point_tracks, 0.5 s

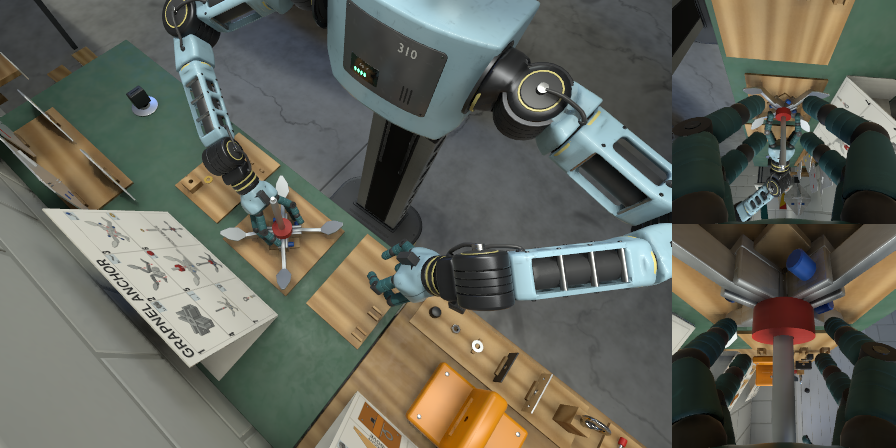R -129 9 835, 52 70 49, 65 -69 31, 73, tips 18 -47 135, 19 42 135, -19 37 136, -19 -40 136. L 94 89 621, -40 9 91, -58 74 -33, 30, tips 18 23 131, 19 -23 131, -19 -24 131, -19 23 131. Base. Camera 843, 3 -38 -92
0: (252.4, 190.6, 0.776)
1: (269.9, 240.1, 0.821)
2: (296.0, 213.9, 0.849)
3: (0.018, -0.047, 0.135)
4: (0.019, 0.042, 0.135)
5: (-0.019, 0.037, 0.136)
6: (-0.019, -0.040, 0.136)
10: (428.8, 274.2, 0.512)
11: (378.9, 281.8, 0.613)
12: (393.1, 260.6, 0.629)
13: (0.018, 0.023, 0.131)
14: (0.019, -0.023, 0.131)
15: (-0.019, -0.024, 0.131)
16: (-0.019, 0.023, 0.131)
base: (0.000, 0.000, 0.000)

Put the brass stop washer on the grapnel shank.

0: (252.0, 190.1, 0.775)
1: (264.4, 244.8, 0.814)
2: (300.5, 208.7, 0.854)
3: (0.018, -0.060, 0.131)
4: (0.019, 0.060, 0.131)
5: (-0.019, 0.060, 0.131)
6: (-0.019, -0.059, 0.131)
10: (428.7, 274.5, 0.512)
11: (378.8, 282.0, 0.613)
12: (393.1, 260.8, 0.629)
